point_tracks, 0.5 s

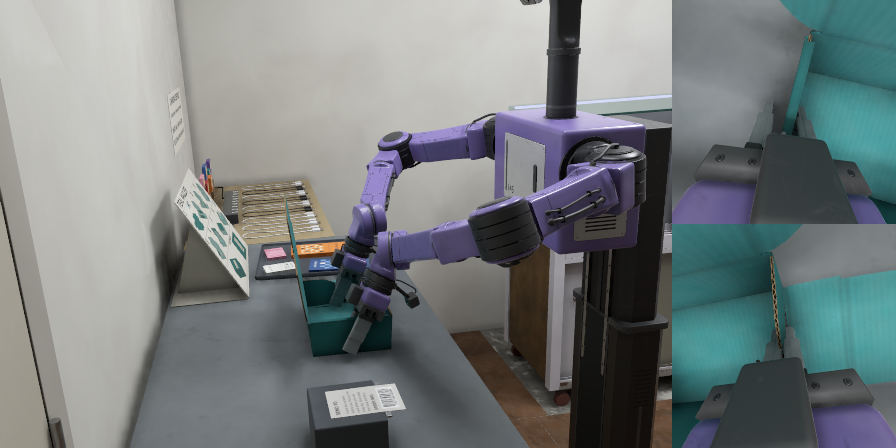R 1 179 1533, -37 91 20, -11 -26 96, 7. L 27 241 1301, -43 90 3, -17 -11 98, 30. Base. Camera 624, -6 -96 -28
0: (354.2, 253.0, 1.508)
1: (335.9, 300.7, 1.520)
2: (334.7, 296.5, 1.546)
10: (374.2, 289.3, 1.298)
11: (346.1, 339.5, 1.326)
12: (350.8, 346.8, 1.277)
base: (0.000, 0.000, 0.000)

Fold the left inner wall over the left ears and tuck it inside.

0: (354.8, 240.9, 1.506)
1: (337.1, 290.3, 1.510)
2: (335.0, 282.4, 1.558)
10: (374.9, 290.5, 1.286)
11: (345.4, 337.7, 1.322)
12: (347.4, 344.2, 1.292)
